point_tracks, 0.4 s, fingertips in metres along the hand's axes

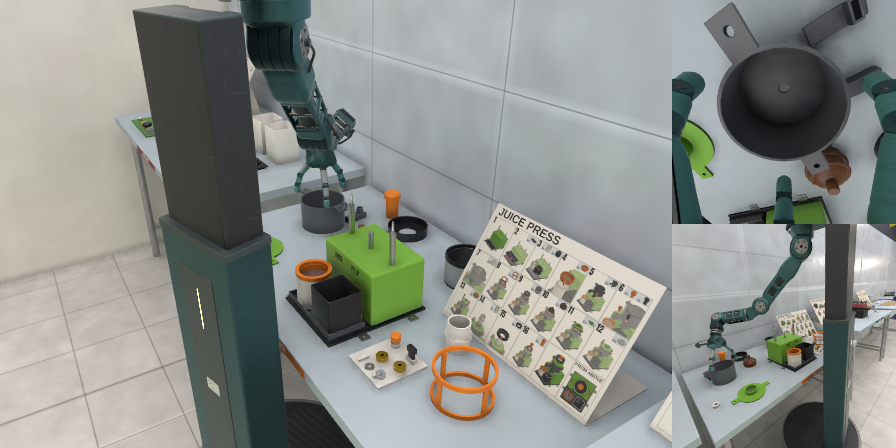R -43 -102 1798, 2 88 47, 94 14 -31, 148, tips 0 -84 152, 73 42 152, -73 42 152. Base. Camera 860, -2 -89 -46
0: (319.9, 154.8, 1.742)
1: (296.7, 187.6, 1.824)
2: (346.6, 193.9, 1.772)
3 thumb: (0.000, -0.084, 0.152)
4 index: (0.073, 0.042, 0.152)
5 middle: (-0.073, 0.042, 0.152)
base: (0.000, 0.000, 0.000)

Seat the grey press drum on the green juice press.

0: (320.2, 163.7, 1.756)
1: (297.2, 195.8, 1.838)
2: (346.6, 202.4, 1.786)
4 index: (0.072, 0.042, 0.152)
5 middle: (-0.072, 0.042, 0.152)
